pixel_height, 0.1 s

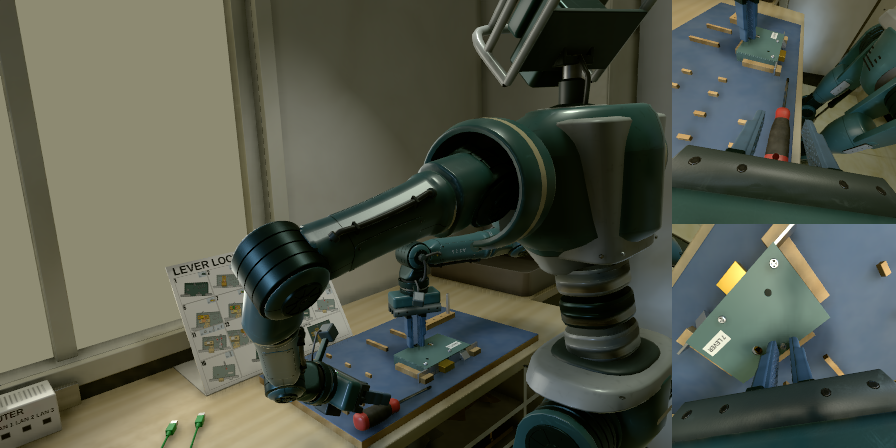R 152 495 1073, 0 100 0, -98 0 -20, 16. L 33 473 821, 67 49 56, 64 0 -77, 50. Base. Camera 550, -1 19 98, 100 7 0

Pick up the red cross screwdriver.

R415340055500441500500 L371392077 B500500500
